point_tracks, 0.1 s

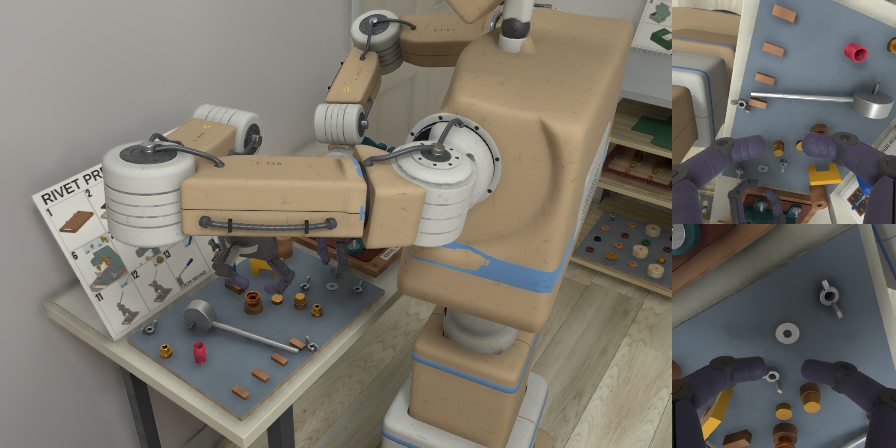R -13 89 1297, -11 84 53, 37 53 -76, 25, tips 0 -21 130, 0 20 130. L -126 106 1071, 5 72 69, -96 -16 24, 25, tips 0 21 130, 0 -21 131. Base. Camera 853, 0 -83 -56
0: (335.1, 216.5, 1.234)
1: (324.1, 262.2, 1.314)
2: (332.5, 275.5, 1.280)
3: (0.000, -0.021, 0.130)
4: (0.000, 0.020, 0.130)
10: (245.8, 235.8, 0.989)
11: (243.4, 286.2, 1.077)
12: (269.5, 291.4, 1.066)
13: (0.000, 0.021, 0.130)
14: (0.000, -0.021, 0.131)
base: (0.000, 0.000, 0.000)

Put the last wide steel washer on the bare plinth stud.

0: (336.7, 223.8, 1.241)
1: (325.2, 269.2, 1.321)
2: (334.1, 282.4, 1.287)
3: (0.000, -0.020, 0.130)
10: (245.8, 236.0, 0.988)
11: (243.5, 286.4, 1.076)
12: (269.4, 291.6, 1.066)
14: (0.000, -0.020, 0.130)
